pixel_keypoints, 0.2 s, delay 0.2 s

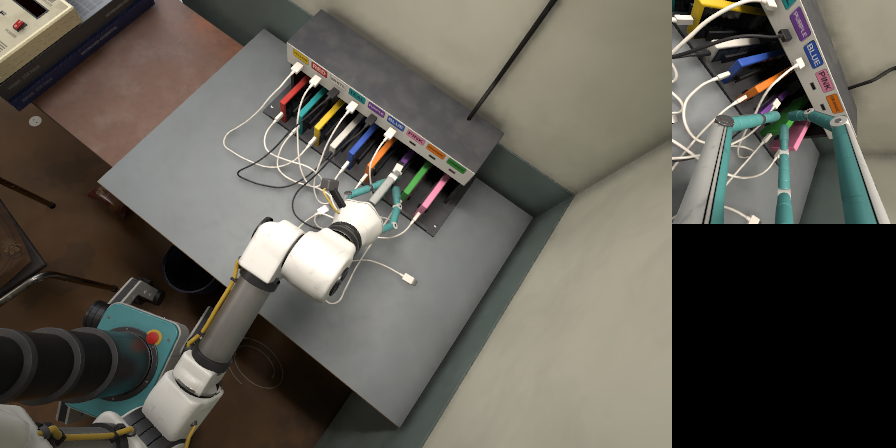R 108 -77 800, 46 -48 75, 89 18 -43, 14, tips 0 -13 200, 11 6 199, -12 7 199. Base. Camera 841, 8 -31 -95

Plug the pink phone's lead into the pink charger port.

R528491547541445542560448540t500500500i500500499m501500500 B500500500
